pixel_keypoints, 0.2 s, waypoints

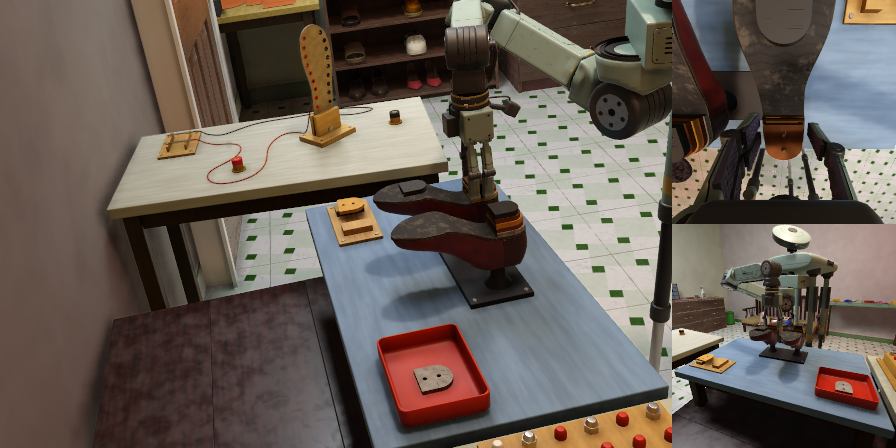R 247 -75 1339, 14 87 48, -17 -46 87, 60. Base. Camera 757, -13 -87 -48

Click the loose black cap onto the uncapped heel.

R633339498644446498629418498 B500500500
